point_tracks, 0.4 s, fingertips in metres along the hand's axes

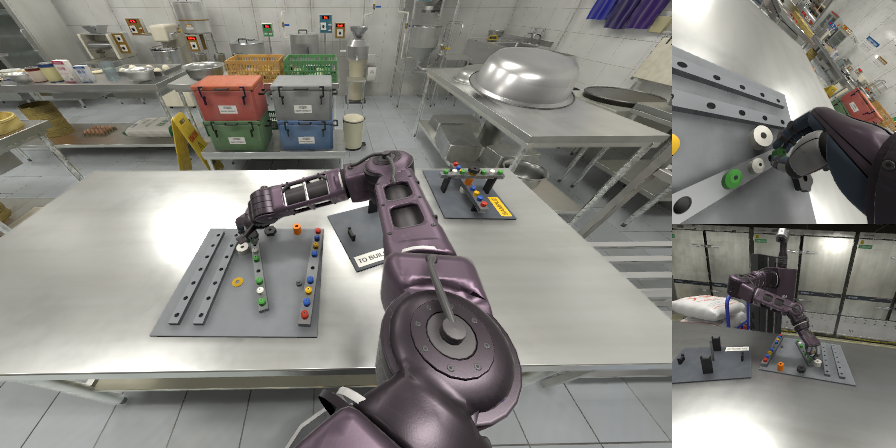R -240 45 648, -3 68 73, -81 -45 39, 8, tips 12 29 104, 20 48 105, 6 52 105, -9 36 47, -19 35 42. Base. Head -52 44. Camera 533, 0 -72 -70
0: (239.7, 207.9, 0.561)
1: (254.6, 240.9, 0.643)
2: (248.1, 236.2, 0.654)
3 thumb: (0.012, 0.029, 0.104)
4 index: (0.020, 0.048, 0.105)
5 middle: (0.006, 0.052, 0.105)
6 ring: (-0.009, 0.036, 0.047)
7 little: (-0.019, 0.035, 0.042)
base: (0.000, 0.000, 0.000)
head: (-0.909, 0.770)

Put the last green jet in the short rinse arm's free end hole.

0: (241.9, 212.6, 0.571)
1: (255.4, 243.8, 0.655)
2: (250.8, 240.5, 0.663)
3 thumb: (0.014, 0.045, 0.098)
4 index: (0.019, 0.041, 0.102)
5 middle: (0.005, 0.043, 0.101)
6 ring: (-0.009, 0.036, 0.046)
7 little: (-0.018, 0.035, 0.042)
